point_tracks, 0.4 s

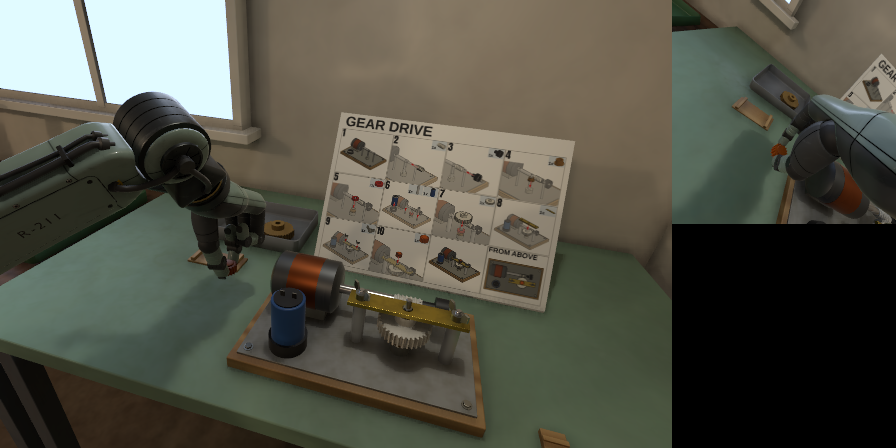R -170 59 575, -6 87 48, 26 -45 85, 7, tips 19 37 148, 22 73 150, 8 53 80, -13 49 72. Camera 410, 7 -88 -47
0: (221.0, 190.5, 0.518)
1: (223.2, 264.7, 0.564)
2: (232.0, 255.4, 0.587)
3: (0.019, 0.037, 0.148)
4: (0.022, 0.073, 0.150)
5: (0.008, 0.053, 0.080)
6: (-0.013, 0.049, 0.072)

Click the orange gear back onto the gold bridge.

0: (238.8, 144.5, 0.472)
1: (240.4, 228.2, 0.521)
2: (246.9, 222.0, 0.538)
3: (0.023, 0.061, 0.140)
4: (0.025, 0.050, 0.141)
5: (0.008, 0.054, 0.076)
6: (-0.013, 0.051, 0.068)
